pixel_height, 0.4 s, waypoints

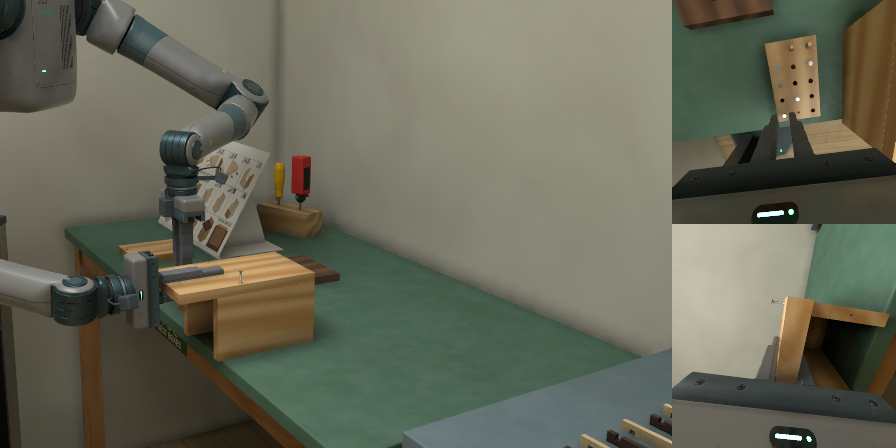R -210 470 1420, 84 0 55, 0 100 0, 18. L -306 519 1616, 0 100 1, 54 0 -84, 20. Base. Camera 599, 1 25 97, 100 -3 0

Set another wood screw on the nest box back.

R215277130501500498482 L183281054499499500500 B500500500
